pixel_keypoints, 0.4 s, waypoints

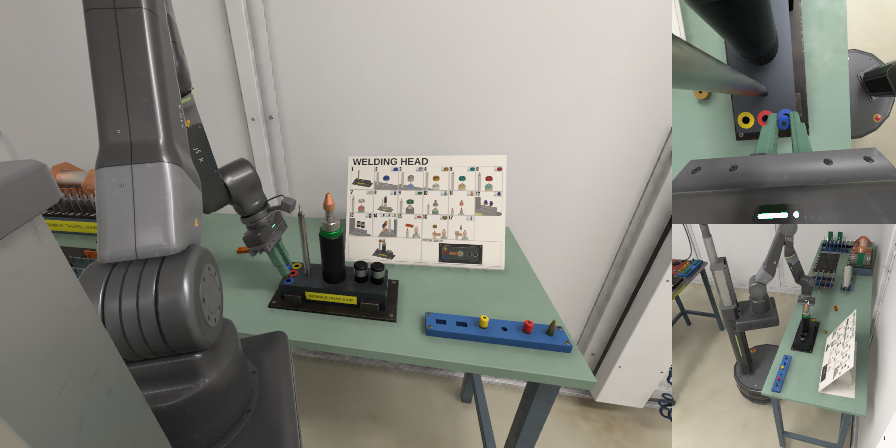R -117 100 710, 38 85 37, -21 47 -86, 14. Base. Camera 504, -6 -88 -46

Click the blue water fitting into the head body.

R426503503452564494448572512 B500500500
